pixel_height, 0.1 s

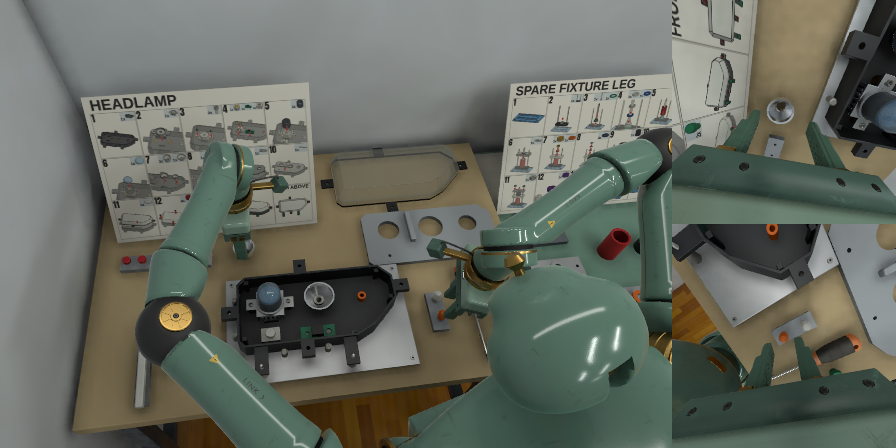R 242 818 401, -18 98 3, 15 -1 99, 30. L -154 830 541, -1 100 -1, 14 -1 -99, 65. Base. Camera 902, 3 82 57, 100 -4 0

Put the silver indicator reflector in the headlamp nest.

R450303084 L241238069500500500500
